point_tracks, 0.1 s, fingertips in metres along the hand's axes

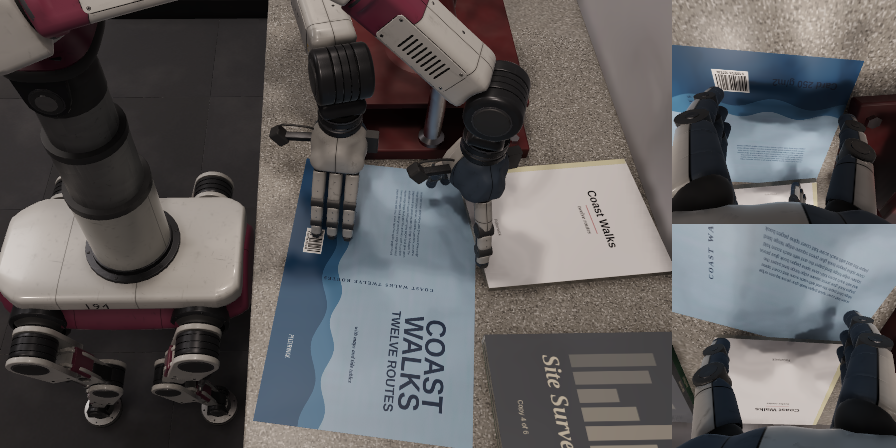R 187 -13 994, -1 57 82, -26 -80 54, 126, tips 0 -75 145, 23 74 147, 0 74 147, -23 74 147. L 4 -52 1030, -1 58 82, 13 -81 57, 126, tips 0 76 145, 23 -74 147, 0 -74 147, -23 -74 147. Camera 856, 1 -57 -82
0: (477.9, 161.6, 0.895)
1: (481.2, 255.3, 0.954)
2: (445.4, 176.1, 1.033)
3 thumb: (0.000, -0.075, 0.145)
4 index: (0.023, 0.074, 0.147)
5 middle: (0.000, 0.074, 0.147)
6 ring: (-0.023, 0.074, 0.147)
10: (338.8, 135.1, 0.932)
11: (343.8, 152.8, 1.072)
12: (331.1, 228.2, 0.989)
13 thumb: (0.000, 0.076, 0.145)
14 index: (0.023, -0.074, 0.147)
15 middle: (0.000, -0.074, 0.147)
16 ring: (-0.023, -0.074, 0.147)

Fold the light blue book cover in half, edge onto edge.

0: (473.7, 168.4, 0.906)
1: (477.2, 260.6, 0.965)
2: (442.2, 181.9, 1.045)
10: (336.3, 146.1, 0.949)
11: (341.6, 162.2, 1.089)
12: (328.9, 237.0, 1.006)
